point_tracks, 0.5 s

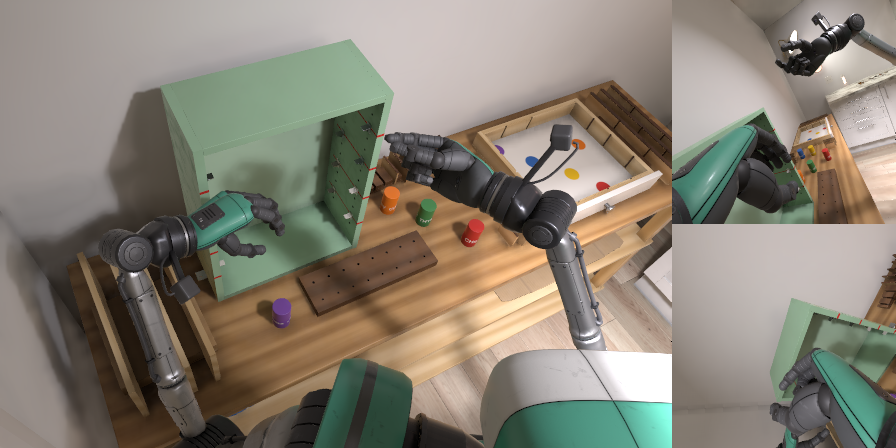R 83 -109 737, -95 -21 -22, -10 -47 87, 9, tips 16 29 125, 15 64 125, 6 43 74, -10 40 66, -22 39 59. L -108 23 847, 46 32 83, -62 78 5, 25, tips 15 -27 124, 21 -67 125, 4 -67 125, -13 -67 122, -28 -70 109. Base. Camera 1126, 10 -57 -81
0: (474.9, 163.5, 0.763)
1: (398.4, 146.8, 0.724)
2: (394.1, 139.3, 0.749)
3: (0.016, 0.029, 0.125)
4: (0.015, 0.064, 0.125)
5: (0.006, 0.043, 0.074)
6: (-0.010, 0.040, 0.066)
7: (-0.022, 0.039, 0.059)
10: (217.2, 211.7, 0.747)
11: (257.4, 248.8, 0.848)
12: (275.4, 226.2, 0.846)
13: (0.015, -0.027, 0.124)
14: (0.021, -0.067, 0.125)
15: (0.004, -0.067, 0.125)
16: (-0.013, -0.067, 0.122)
17: (-0.028, -0.070, 0.109)
base: (0.000, 0.000, 0.000)

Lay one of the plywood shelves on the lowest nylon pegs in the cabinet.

0: (475.0, 163.4, 0.763)
1: (398.6, 146.6, 0.724)
2: (394.2, 139.1, 0.749)
3: (0.015, 0.030, 0.124)
7: (-0.021, 0.039, 0.059)
10: (177.1, 241.3, 0.808)
11: (208.0, 270.4, 0.916)
12: (226.1, 250.4, 0.917)
13: (0.015, -0.026, 0.124)
15: (0.004, -0.067, 0.126)
16: (-0.013, -0.068, 0.122)
